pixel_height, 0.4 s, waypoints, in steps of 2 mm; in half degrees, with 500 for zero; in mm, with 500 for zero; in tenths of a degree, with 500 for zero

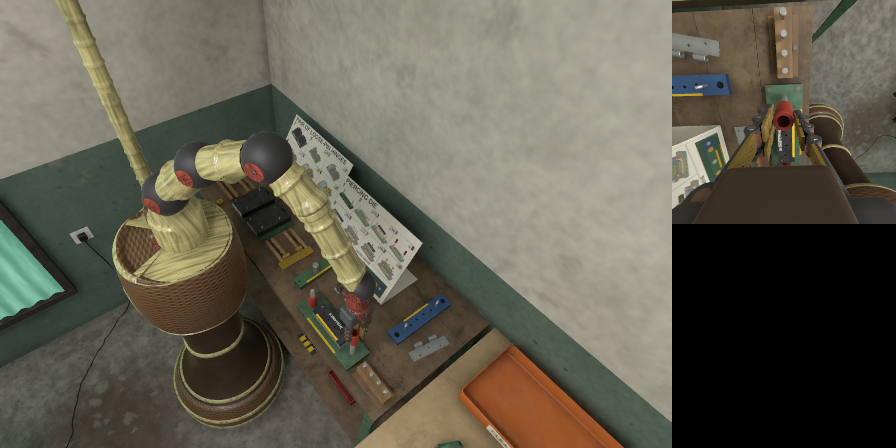R 87 1183 567, 1 100 1, -80 1 -60, 30. Base. Camera 2173, 2 76 65, 100 -3 0

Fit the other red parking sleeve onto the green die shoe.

R353337479500500500471 B500500500
